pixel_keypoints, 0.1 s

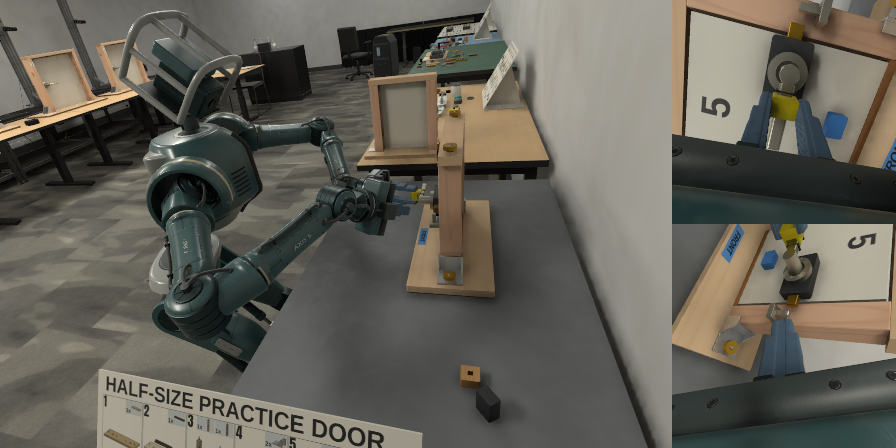R 151 -31 898, 72 4 69, 22 -96 -17, 0. L 202 -77 1055, 84 14 -52, 15 87 48, 25. Base. Camera 1378, -14 -87 -48

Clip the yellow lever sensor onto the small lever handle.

R530472500565486501567469499 L535449498576460493575451504 B500500500
